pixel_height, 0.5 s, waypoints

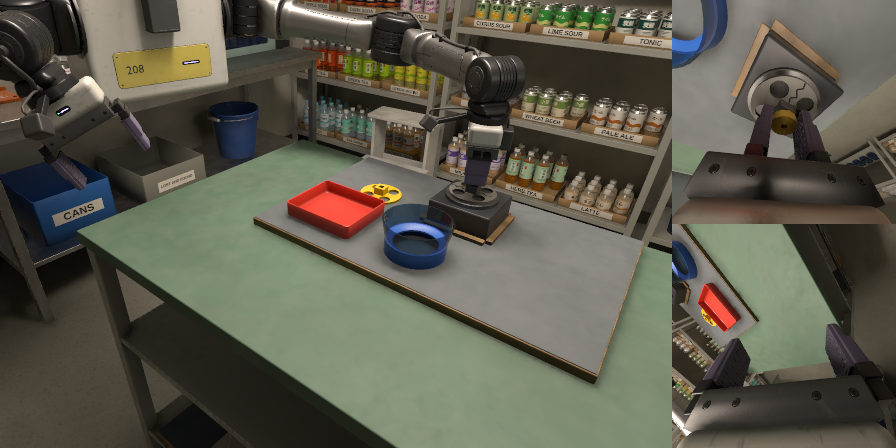R -318 265 611, 43 90 10, -82 44 -37, 94. L 268 352 776, 0 100 0, 25 0 97, 28. Base. Camera 468, 1 51 86, 100 -2 0

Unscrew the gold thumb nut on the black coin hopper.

R109158203 L475174115500376500494 B500500500
